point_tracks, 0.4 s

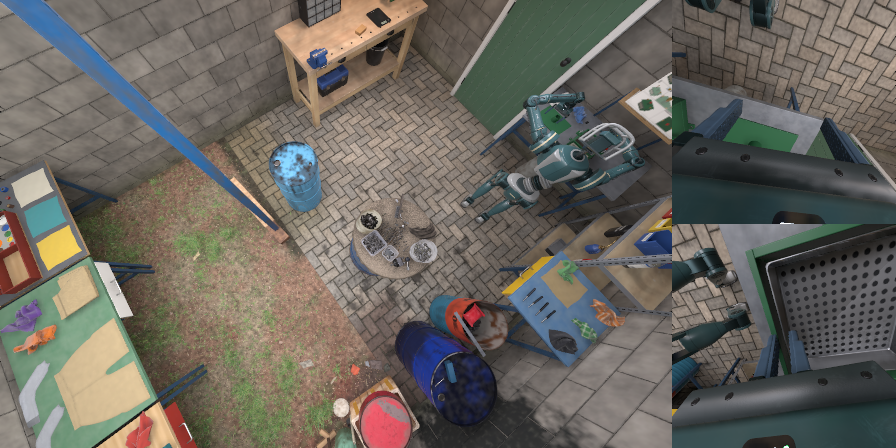R 2169 -670 1947, -10 29 95, 81 -54 25, 16. L 1823 -902 1888, -1 23 97, -65 -74 17, 110. Base. Camera 1793, 2 -24 -97
0: (601.5, 136.8, 1.833)
1: (583.4, 146.8, 1.942)
2: (585.6, 145.0, 1.951)
10: (565.9, 105.4, 1.771)
11: (545.2, 110.9, 1.898)
12: (557.7, 121.1, 1.877)
base: (0.000, 0.000, 0.000)

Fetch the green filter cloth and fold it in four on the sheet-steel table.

0: (606.5, 134.5, 1.795)
1: (588.2, 144.6, 1.907)
2: (590.6, 142.5, 1.914)
10: (567.1, 105.6, 1.764)
11: (546.3, 111.0, 1.892)
12: (558.9, 121.2, 1.870)
